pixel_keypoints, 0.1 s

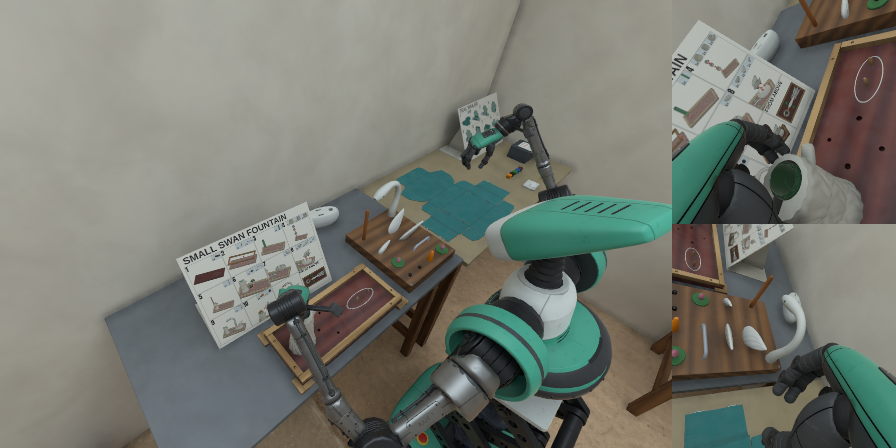R 506 -215 1180, -3 74 67, -100 1 -6, 31, tips 15 23 125, 23 69 125, 6 70 125, -10 40 66, -21 39 60. L -94 246 867, -6 74 67, -3 67 -74, 73, tips 15 -3 125, 24 -91 126, 6 -91 126, -10 -40 64, -21 -39 58. Base. Camera 889, 4 -74 -67

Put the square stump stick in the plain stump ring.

R648366500642411500631411500t500500500i500500500m500500500r500500500l500500500 L464592493462658490466608497t500500500i500499500m500500500r500500501l500500502 B500500500
